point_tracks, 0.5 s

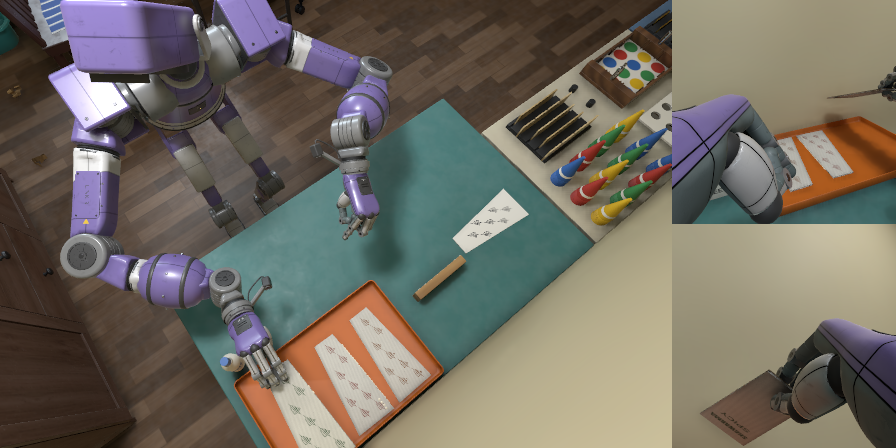R -110 295 771, 49 87 5, 19 -6 -98, 0, tips 16 40 124, 22 55 125, 4 55 124, -12 52 121. L 24 23 882, -28 78 56, -56 -61 56, 0, tips 21 -44 80, 18 -48 124, 7 -44 74, -10 -40 66. Base. Camera 1021, 1 -36 -93
0: (247.4, 321.5, 0.765)
1: (278.1, 372.5, 0.781)
2: (278.7, 375.8, 0.761)
3: (0.016, 0.040, 0.124)
4: (0.022, 0.055, 0.125)
5: (0.004, 0.055, 0.124)
6: (-0.012, 0.052, 0.121)
10: (362.8, 189.1, 0.815)
11: (343.1, 230.7, 0.888)
12: (348.2, 236.3, 0.877)
13: (0.021, -0.044, 0.080)
14: (0.018, -0.048, 0.124)
15: (0.007, -0.044, 0.074)
16: (-0.010, -0.040, 0.066)
base: (0.000, 0.000, 0.000)

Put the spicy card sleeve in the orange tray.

0: (256.3, 331.1, 0.830)
1: (283.0, 373.7, 0.865)
2: (284.4, 378.0, 0.846)
3: (0.016, 0.051, 0.120)
4: (0.021, 0.044, 0.121)
5: (0.004, 0.053, 0.123)
6: (-0.012, 0.048, 0.120)
10: (362.8, 189.1, 0.815)
11: (343.0, 230.7, 0.888)
12: (348.2, 236.3, 0.877)
13: (0.022, -0.044, 0.081)
14: (0.017, -0.047, 0.124)
